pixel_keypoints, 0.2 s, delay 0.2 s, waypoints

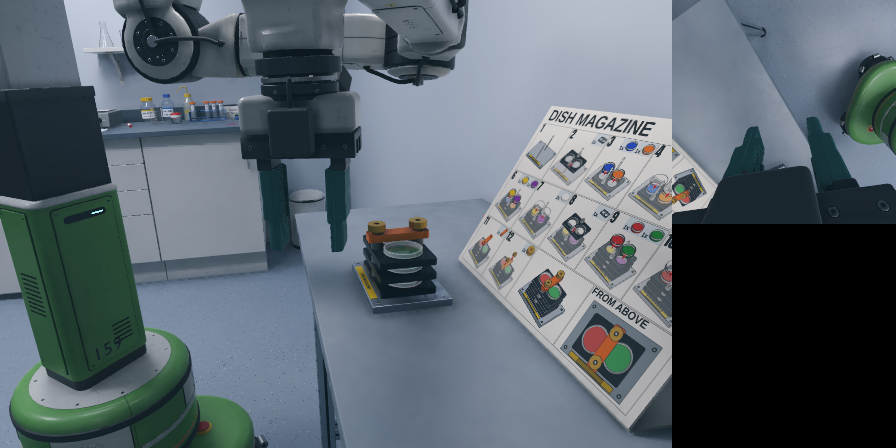R -25 9 417, 4 95 31, -99 -1 17, 44. Base. Camera 333, -4 -95 -31

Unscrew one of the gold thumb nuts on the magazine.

R513306737533478682501461755 B500500500
